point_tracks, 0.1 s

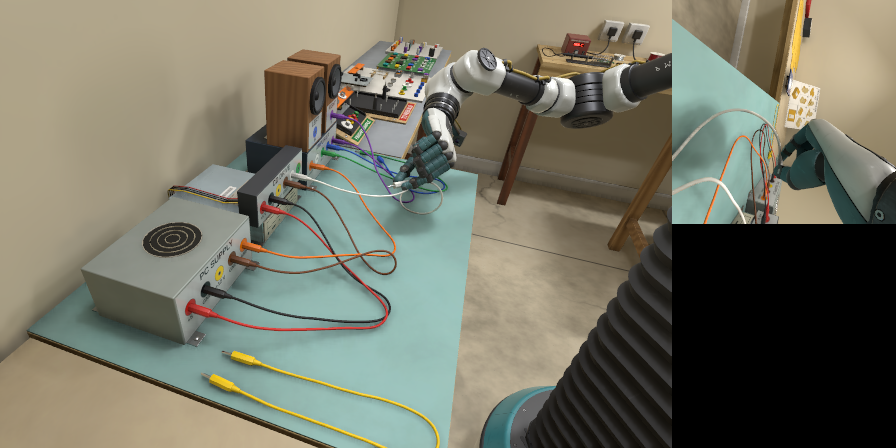R 121 -76 722, -76 64 -1, 43 49 -76, 0, tips 13 38 125, 16 59 126, 7 45 64, -10 43 57, -22 42 52. Base. Camera 464, 6 -81 -59
0: (455.2, 136.2, 0.724)
1: (400.3, 177.5, 0.730)
2: (406.6, 182.2, 0.714)
3: (0.013, 0.038, 0.125)
4: (0.016, 0.059, 0.126)
5: (0.007, 0.045, 0.064)
6: (-0.010, 0.043, 0.057)
7: (-0.022, 0.042, 0.052)
base: (0.000, 0.000, 0.000)

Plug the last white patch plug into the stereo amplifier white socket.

0: (449.5, 135.1, 0.733)
1: (394.2, 174.8, 0.742)
2: (399.9, 179.4, 0.726)
3: (0.015, 0.048, 0.122)
4: (0.017, 0.049, 0.123)
7: (-0.021, 0.041, 0.051)
